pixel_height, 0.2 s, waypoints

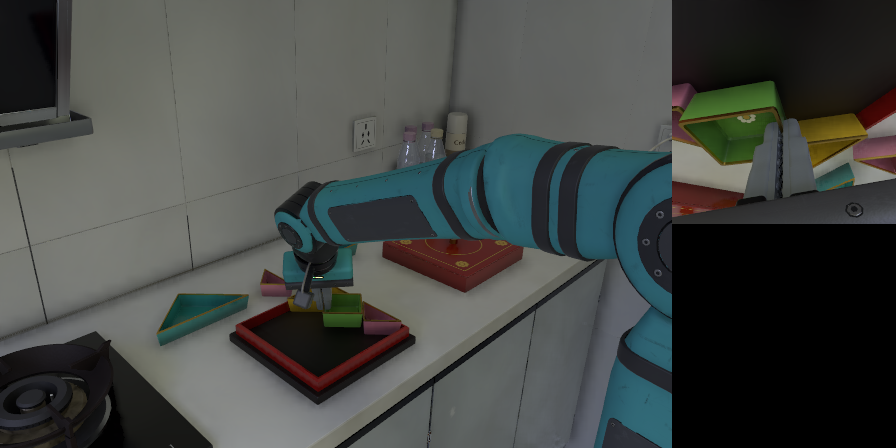R -19 522 878, 8 90 44, -100 8 1, 2. Camera 587, 0 39 92, 100 0 0

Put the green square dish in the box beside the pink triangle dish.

R323304057500500500498
